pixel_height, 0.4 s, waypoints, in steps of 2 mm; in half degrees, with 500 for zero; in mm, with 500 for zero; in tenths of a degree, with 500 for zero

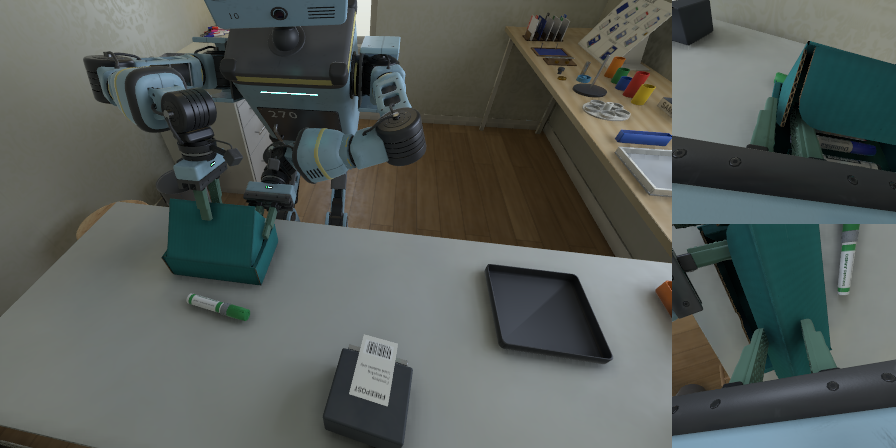R -281 454 500, -4 97 -22, -16 -22 -96, 37. L -182 510 480, -15 30 -94, -99 -1 16, 16. Base. Camera 1359, -2 71 70, 100 2 0

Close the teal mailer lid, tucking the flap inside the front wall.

R211210450500500500498 L262226425500500500501 B500500500
